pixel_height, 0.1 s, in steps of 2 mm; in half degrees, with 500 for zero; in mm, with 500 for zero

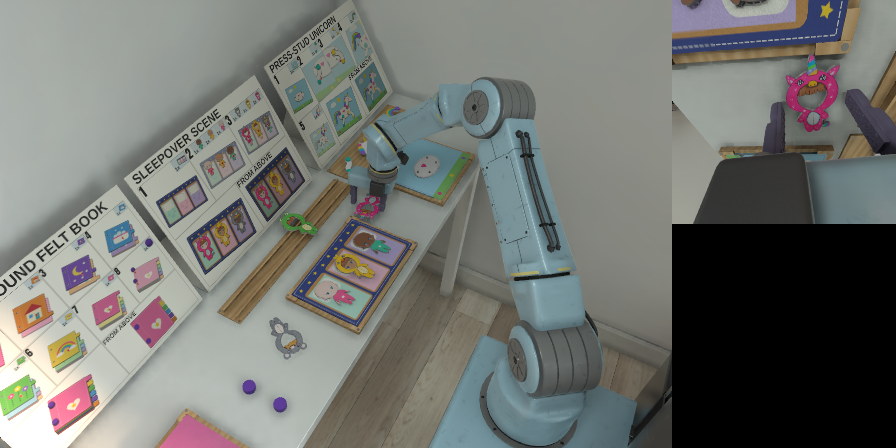R 95 961 980, -2 100 -7, -93 1 38, 61. Camera 1751, -1 72 69, 100 1 0

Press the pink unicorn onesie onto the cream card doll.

R378208390500500500500
